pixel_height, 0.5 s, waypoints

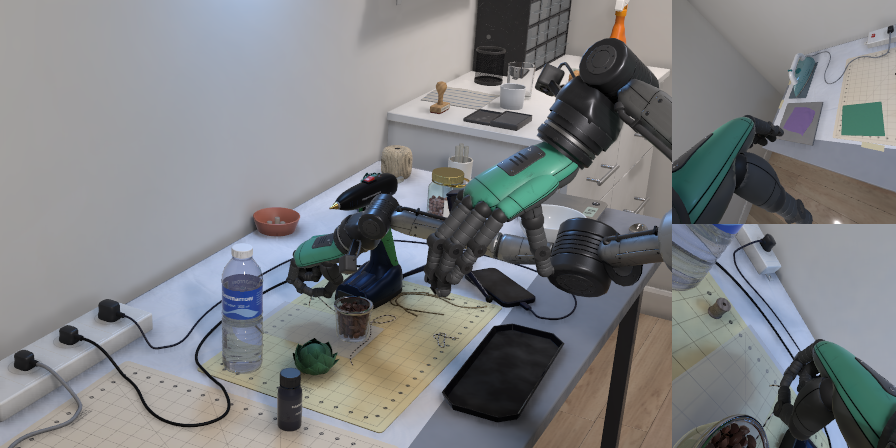R -15 787 1603, 0 96 29, -95 -9 30, 0, tips 17 40 106, 19 51 107, 7 45 63, -10 43 56, -22 42 51. L 167 420 924, 0 100 0, 96 0 26, 96, tips 15 12 123, 21 -106 124, 4 -106 125, -13 -107 122, -28 -104 102. Camera 831, 1 38 93, 100 -3 0

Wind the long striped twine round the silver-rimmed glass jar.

R303317048489503501500t501505497i501496497m500500501r500500500l500500500 L490269412500500500500
